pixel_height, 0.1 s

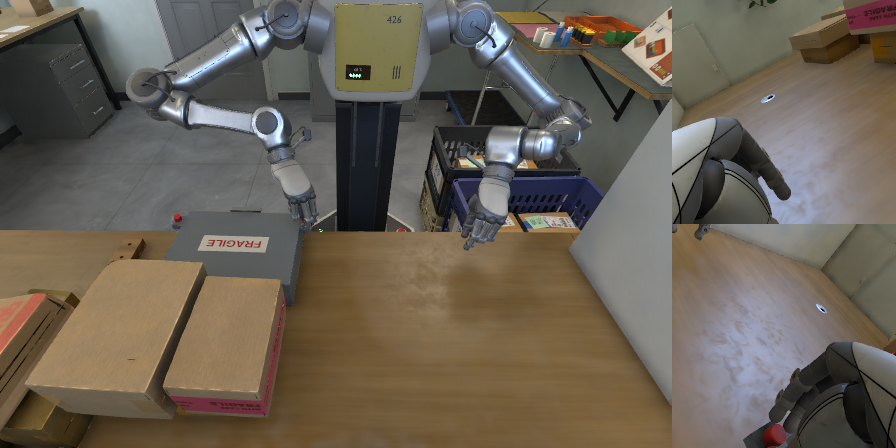R -84 579 628, 1 100 -5, 48 -5 -87, 20, tips 16 33 134, 25 69 135, 7 69 135, -11 43 71. L 303 589 562, -23 96 -13, 15 16 98, 16, tips 15 -28 134, 16 -73 136, 7 -47 80, -11 -43 72. Base. Camera 682, -1 69 72, 100 1 0

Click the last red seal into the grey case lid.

R303216107500500500501t500500500i500500500m500499500r500500501 L466238094500500500501t500500500i500500500m500500500r500500499 B500500500
